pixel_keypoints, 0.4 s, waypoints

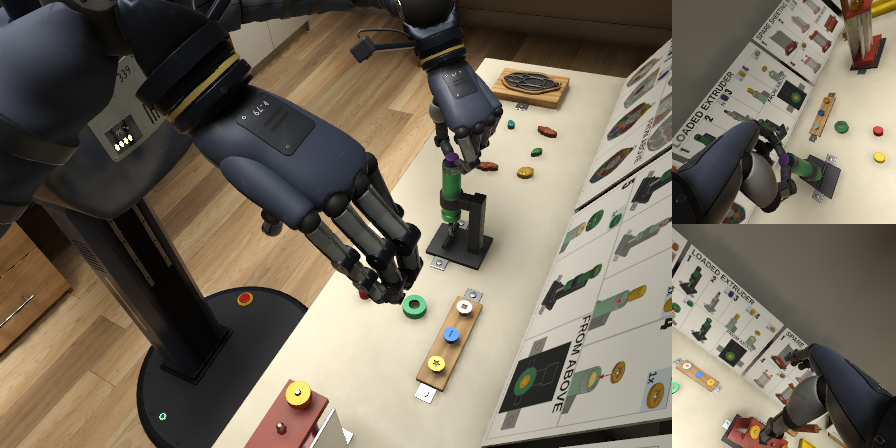R 0 14 398, 15 68 72, 88 24 -41, 96, tips 15 -12 123, 21 106 124, 4 106 125, -13 107 122, -28 104 102. L 170 -86 735, 15 68 72, -39 -63 68, 6, tips 18 -32 106, 19 -60 108, 6 -45 62, -10 -42 56, -22 -42 51. Camera 1489, -15 -68 -72

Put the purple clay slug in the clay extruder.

R471332499 L618295493609396498622414492t500505501i500495500m500500500r500500500l501501500
